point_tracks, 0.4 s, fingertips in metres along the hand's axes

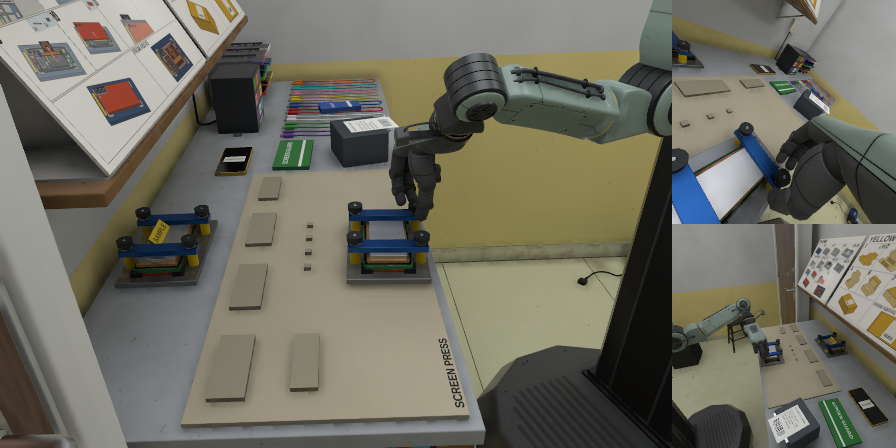R 133 -36 912, 3 86 51, -30 -48 82, 39, tips 19 27 148, 30 85 150, 8 85 150, -13 48 80. Base. Camera 504, -3 -86 -50
0: (416.2, 135.5, 0.850)
1: (420.3, 209.7, 0.888)
2: (405.9, 194.2, 0.936)
3 thumb: (0.019, 0.027, 0.148)
4 index: (0.030, 0.085, 0.150)
5 middle: (0.008, 0.085, 0.150)
6 ring: (-0.013, 0.048, 0.080)
base: (0.000, 0.000, 0.000)

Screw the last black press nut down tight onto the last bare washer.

0: (410.5, 109.8, 0.825)
1: (421.0, 189.4, 0.855)
2: (395.0, 171.3, 0.917)
3 thumb: (0.019, 0.016, 0.148)
4 index: (0.030, 0.095, 0.150)
5 middle: (0.008, 0.096, 0.150)
